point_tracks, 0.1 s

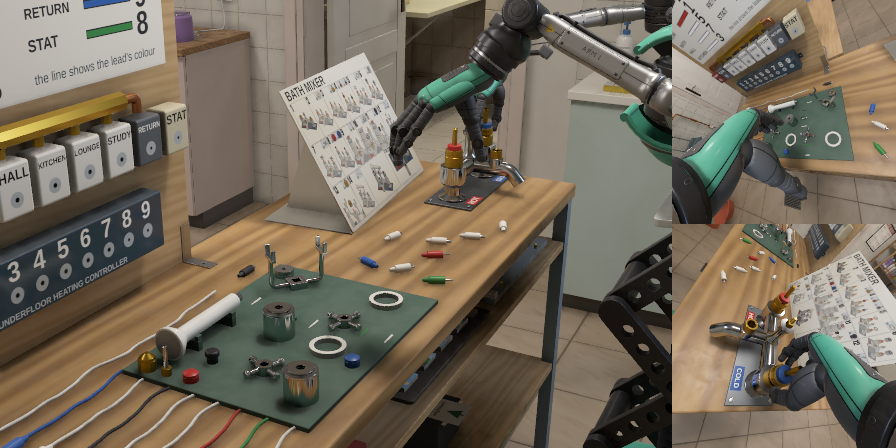R 331 -213 2007, 2 93 37, -76 25 -59, 42, tips 15 19 124, 23 76 126, 6 75 125, -10 40 66, -22 39 59. L 147 -99 1282, 0 93 37, 100 1 -2, 96, tips 15 12 123, 21 -106 124, 4 -106 125, -13 -107 122, -28 -104 102. Base. Camera 648, 0 -93 -36
0: (486.6, 73.5, 1.962)
1: (493.4, 124.4, 2.025)
2: (474.9, 129.7, 1.988)
3: (0.015, 0.019, 0.124)
4: (0.023, 0.076, 0.126)
5: (0.006, 0.075, 0.125)
6: (-0.010, 0.040, 0.066)
7: (-0.022, 0.039, 0.059)
10: (442.9, 68.8, 1.238)
11: (480.0, 153.3, 1.281)
12: (397.9, 152.5, 1.283)
13: (0.015, 0.012, 0.123)
14: (0.021, -0.106, 0.124)
15: (0.004, -0.106, 0.125)
16: (-0.013, -0.107, 0.122)
17: (-0.028, -0.104, 0.102)
base: (0.000, 0.000, 0.000)

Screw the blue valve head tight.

0: (486.6, 73.7, 1.962)
1: (487.4, 123.6, 2.033)
2: (480.7, 130.9, 1.980)
3: (0.016, 0.019, 0.124)
6: (-0.010, 0.040, 0.065)
7: (-0.021, 0.039, 0.059)
10: (442.5, 69.0, 1.238)
11: (479.7, 153.4, 1.281)
12: (397.6, 152.7, 1.283)
